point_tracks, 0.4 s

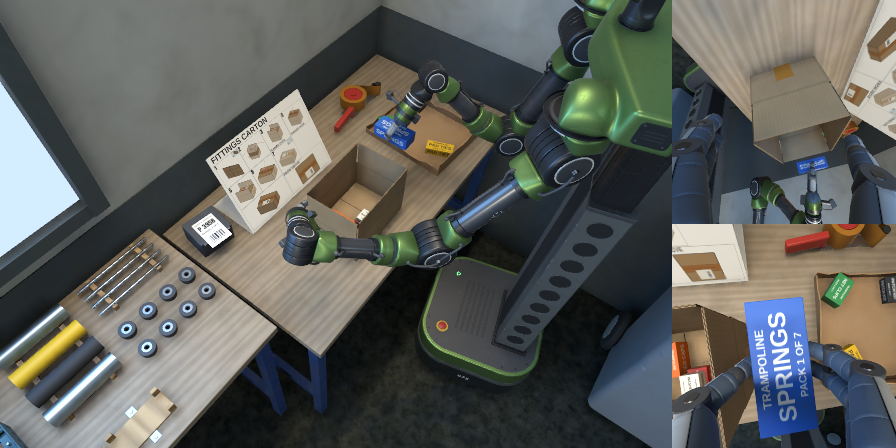R 194 -305 1601, -18 32 93, 64 -68 36, 50, tips 0 -37 145, 12 30 147, -12 30 147. L -46 0 1368, 35 3 94, -58 -78 24, 126, tips 0 75 146, 12 -74 147, -12 -74 146. Base. Camera 1368, 1 -58 -82
0: (406.2, 109.5, 1.489)
1: (388.1, 136.0, 1.588)
2: (400.9, 122.9, 1.613)
3: (0.000, -0.037, 0.145)
4: (0.012, 0.030, 0.147)
5: (-0.012, 0.030, 0.147)
10: (300.7, 221.9, 1.256)
11: (303.7, 203.0, 1.386)
12: (333.9, 243.8, 1.351)
13: (0.000, 0.075, 0.146)
14: (0.012, -0.074, 0.147)
15: (-0.012, -0.074, 0.146)
base: (0.000, 0.000, 0.000)

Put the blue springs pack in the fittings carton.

0: (382.3, 126.0, 1.409)
1: (365.8, 151.8, 1.508)
2: (376.5, 140.6, 1.530)
3: (0.000, -0.026, 0.143)
4: (0.012, 0.020, 0.145)
5: (-0.012, 0.021, 0.145)
10: (300.8, 221.9, 1.256)
11: (303.8, 203.0, 1.386)
12: (334.0, 243.8, 1.351)
